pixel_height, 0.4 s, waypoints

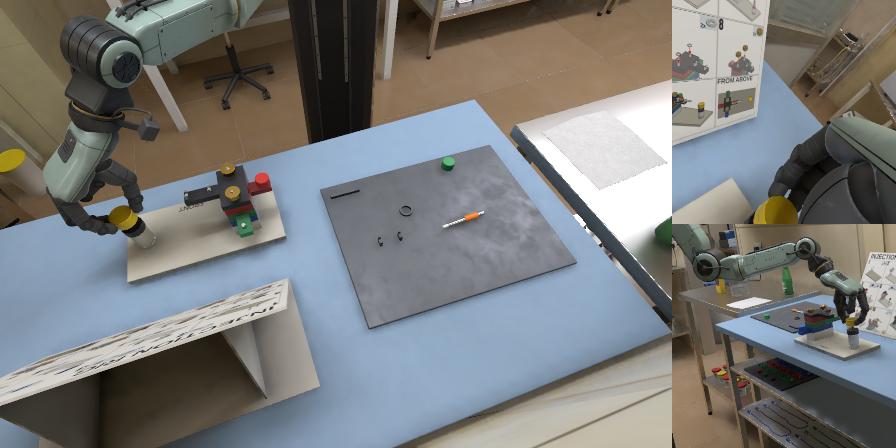R -391 485 331, 0 100 0, -76 0 -65, 30, tips 19 30 148, 31 79 150, 8 79 149, -13 51 68. Base. Camera 600, -4 85 53, 100 4 0

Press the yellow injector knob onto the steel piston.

R117212120500500500502t500499500i500501500m500501500r500500500 B500500500
